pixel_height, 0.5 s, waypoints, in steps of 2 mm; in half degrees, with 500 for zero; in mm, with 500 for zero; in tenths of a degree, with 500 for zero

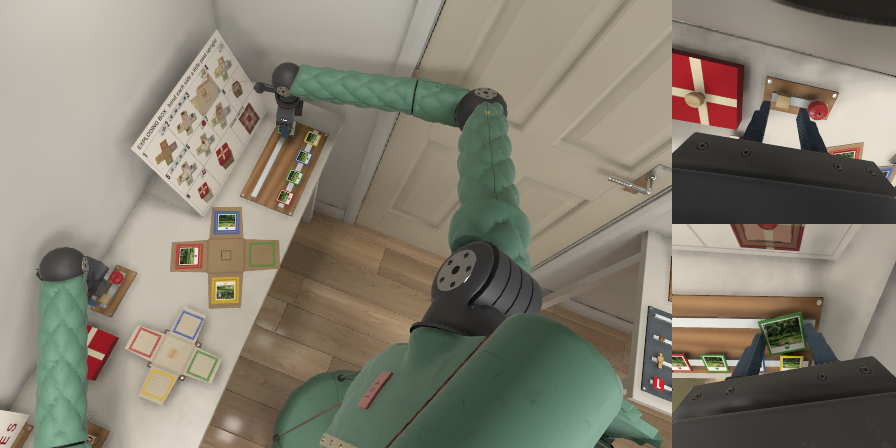R -4 1218 831, 0 100 0, 11 0 99, 55. L -444 1204 291, 0 100 -1, 36 1 93, 38. Base. Camera 2076, 11 92 39, 99 -12 0

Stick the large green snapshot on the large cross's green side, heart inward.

R280148436500407500497 L097293436 B500500500
